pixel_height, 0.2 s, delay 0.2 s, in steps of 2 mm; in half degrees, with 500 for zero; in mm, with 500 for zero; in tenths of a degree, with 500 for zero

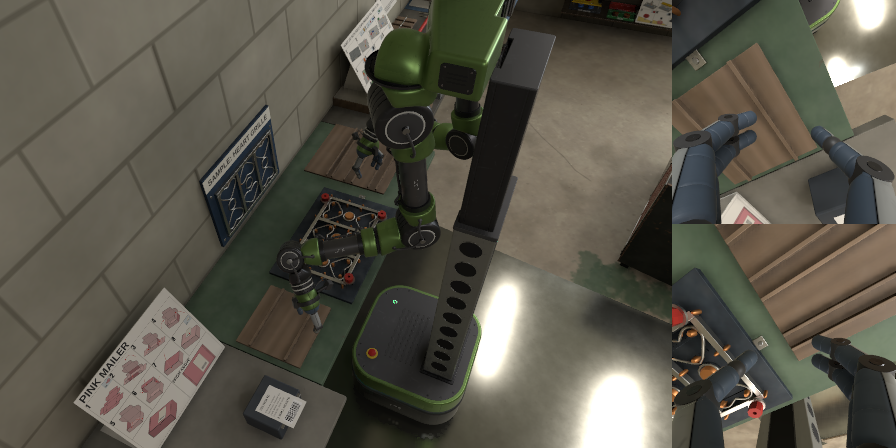R 67 1311 1367, 0 100 0, 76 0 65, 60, tips 0 -39 145, 12 38 146, -12 38 147. L -125 1312 750, 0 100 0, 50 0 -87, 59, tips 0 39 145, 12 -38 147, -12 -38 146. Base. Camera 2211, -3 76 65, 100 4 0

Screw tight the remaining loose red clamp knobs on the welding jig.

done
